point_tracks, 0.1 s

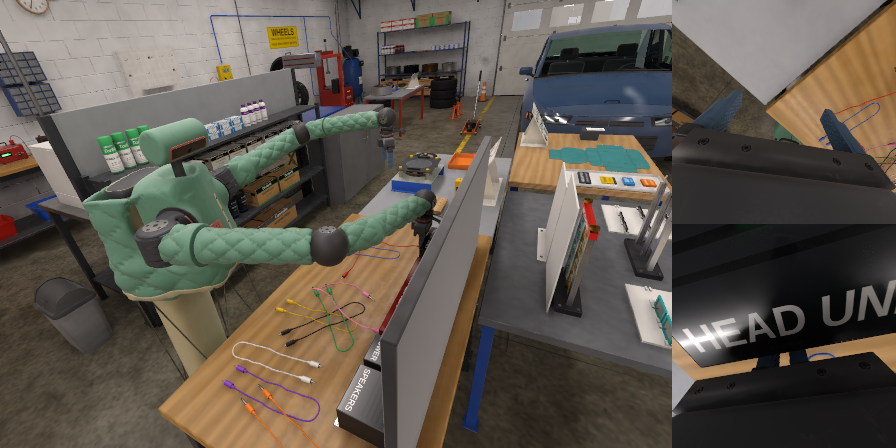R 361 90 1342, 9 87 49, -48 47 -74, 13. L 254 -313 1587, 9 87 49, 10 48 -87, 110. Base. Camera 814, -10 -87 -49
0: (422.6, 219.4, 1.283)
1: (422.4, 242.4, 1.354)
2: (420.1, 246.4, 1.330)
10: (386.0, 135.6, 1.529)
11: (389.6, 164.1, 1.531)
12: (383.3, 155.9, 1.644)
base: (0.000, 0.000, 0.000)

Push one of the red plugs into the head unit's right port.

0: (422.8, 219.8, 1.283)
1: (423.2, 241.8, 1.360)
2: (420.0, 247.7, 1.325)
10: (386.0, 135.5, 1.529)
11: (389.6, 164.0, 1.531)
12: (383.3, 155.9, 1.644)
base: (0.000, 0.000, 0.001)
